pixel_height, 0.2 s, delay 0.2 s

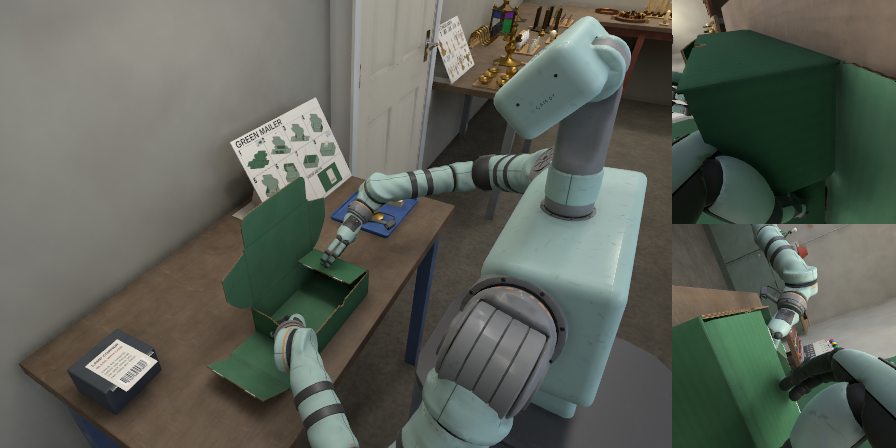R -8 711 844, -49 86 -13, -36 -34 -87, 66, tips 13 0 105, 18 78 105, 4 78 105. L -132 770 663, -67 63 39, -51 -1 -86, 0, tips 12 -31 104, 18 -40 105, 4 -41 104. Base. Camera 804, 0 58 81, 100 0 0

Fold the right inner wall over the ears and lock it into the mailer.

R333265077502501499501t500500500i501502500m499501501 L274332028503501503500t507462476i497526483m500511493 B500500500
